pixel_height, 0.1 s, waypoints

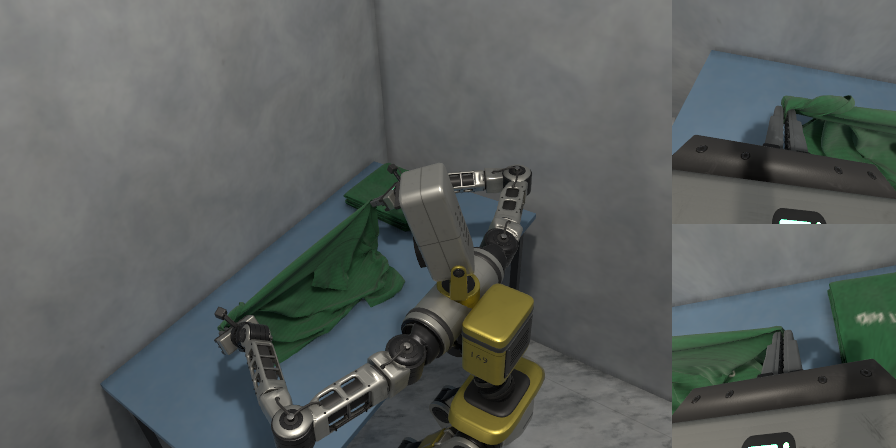R -19 1204 1637, -70 55 45, 55 1 84, 3. L -458 1201 1103, -59 55 60, 71 -1 70, 4. Base. Camera 1404, -8 61 79, 99 13 0

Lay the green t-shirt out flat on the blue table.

R370205177503497504502 L221335179503502504498 B500500500
